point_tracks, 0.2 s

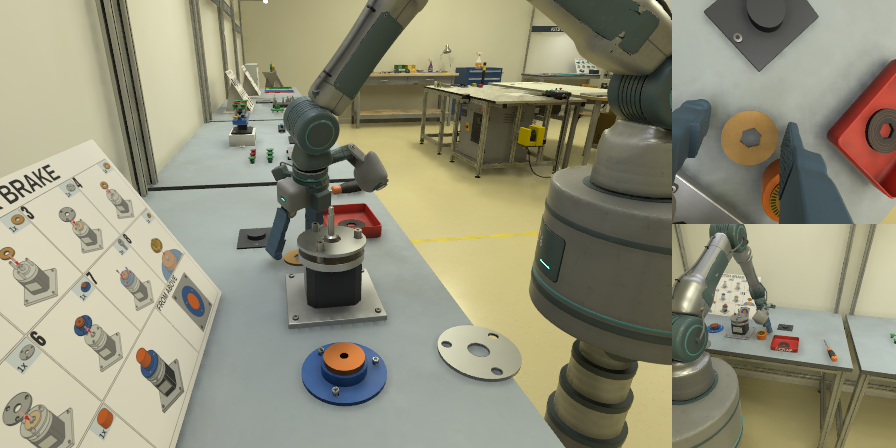R -54 31 832, -5 78 62, 78 -36 52, 74. Base. Camera 376, 0 -92 -38
0: (309.0, 188.9, 0.757)
1: (288.8, 247.3, 0.808)
2: (326.5, 229.7, 0.856)
base: (0.000, 0.000, 0.000)

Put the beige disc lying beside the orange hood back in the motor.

0: (308.3, 195.9, 0.762)
1: (288.3, 253.5, 0.813)
2: (326.1, 235.8, 0.860)
